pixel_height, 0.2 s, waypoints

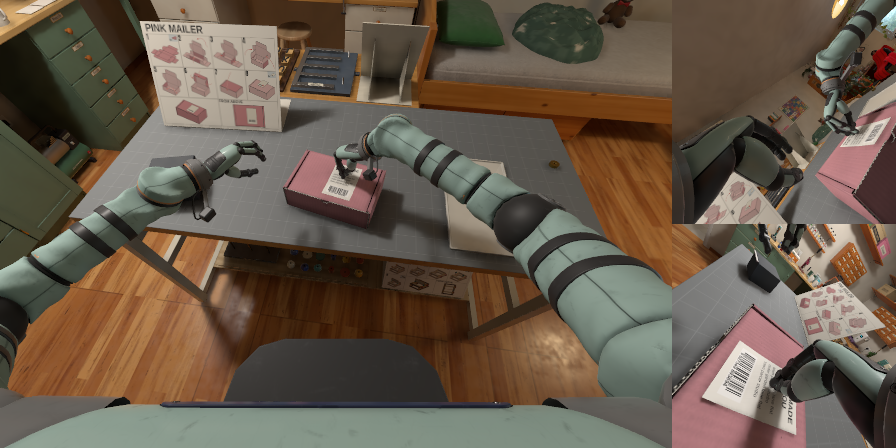R 22 534 501, -5 100 4, -81 -7 58, 0, tips 11 41 102, 18 38 104, 3 43 105. L -179 449 453, 51 70 50, -50 71 -49, 22, tips 13 -22 104, 17 -56 105, 3 -57 106. Base. Head 0 55. Camera 625, 0 84 54, 100 0 0

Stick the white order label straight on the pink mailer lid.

R341178089500500500500t503508497i498494497m500496498 L257163176500500500499t500500500i500500500m500501500 B500500500
